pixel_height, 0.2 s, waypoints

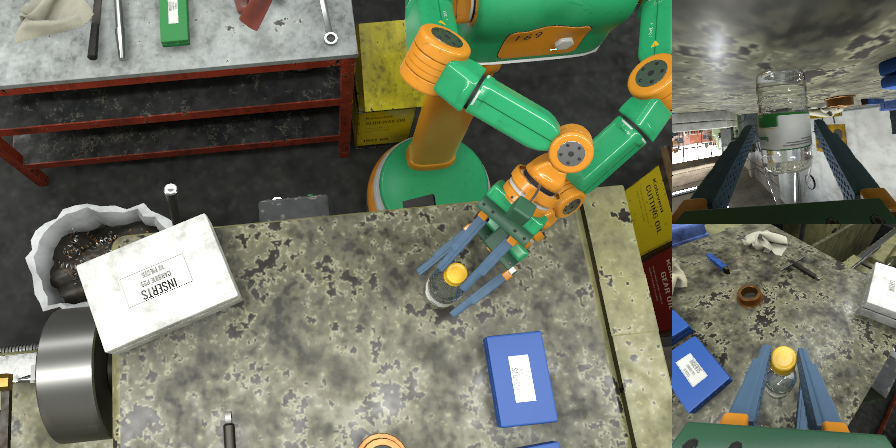R 174 890 187, -52 66 -55, -72 0 69, 30. L 169 999 184, -74 38 -55, 60 0 -80, 71. Camera 1063, 0 96 28, 100 -1 0

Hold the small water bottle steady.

R456271174500500500492 L440288064499500500495
